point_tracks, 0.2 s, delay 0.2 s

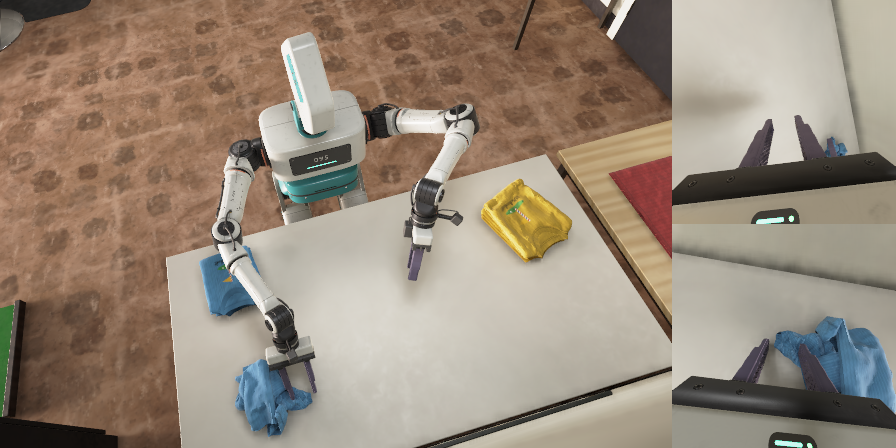R -96 486 1248, 22 90 39, -96 27 -8, 55. L 218 132 1220, -6 82 57, -9 56 -82, 40. Base. Camera 1344, -7 -49 -87
0: (291.4, 357.9, 1.201)
1: (314.3, 386.0, 1.251)
2: (289.4, 393.5, 1.245)
10: (418.6, 235.3, 1.152)
11: (412.0, 276.3, 1.195)
12: (410.9, 262.6, 1.245)
base: (0.000, 0.000, 0.000)

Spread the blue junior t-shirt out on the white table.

0: (292.0, 360.6, 1.199)
1: (315.0, 388.5, 1.249)
2: (290.1, 396.2, 1.243)
10: (418.6, 235.4, 1.152)
11: (412.0, 276.3, 1.195)
12: (410.9, 262.6, 1.245)
